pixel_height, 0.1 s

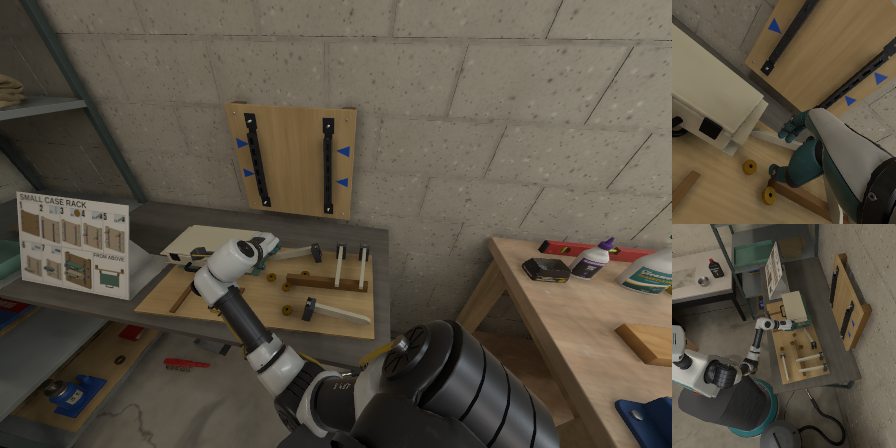R -207 495 492, 3 95 30, 8 -30 95, 44, tips 15 17 124, 23 76 126, 6 76 125, -10 40 66, -21 39 59. Base. Head -51 36. Camera 633, 1 60 80, 100 -2 0

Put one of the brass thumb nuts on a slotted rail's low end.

R264256135497499500501t500500500i500500500m500500500r500500500l500500499 B500500500 E500500
